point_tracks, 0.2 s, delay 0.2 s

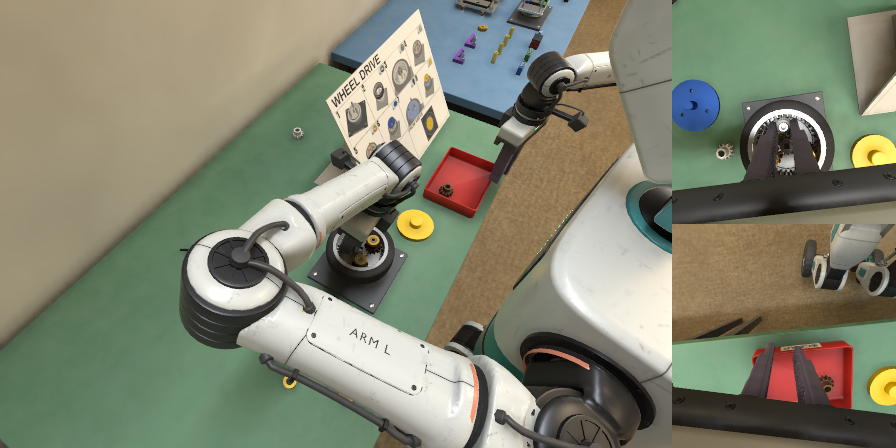R 386 -121 897, 0 57 82, -72 57 -40, 28. L 28 36 765, -21 45 87, 52 -70 49, 19. Base. Camera 730, 0 -57 -82
0: (519.0, 132.6, 0.798)
1: (504.4, 166.5, 0.906)
2: (493.1, 177.0, 0.887)
10: (365.7, 212.7, 0.661)
11: (353.7, 234.0, 0.775)
12: (343.9, 247.9, 0.756)
base: (0.000, 0.000, 0.000)

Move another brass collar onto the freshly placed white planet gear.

10: (365.7, 211.6, 0.659)
11: (355.6, 230.6, 0.776)
12: (342.0, 249.9, 0.749)
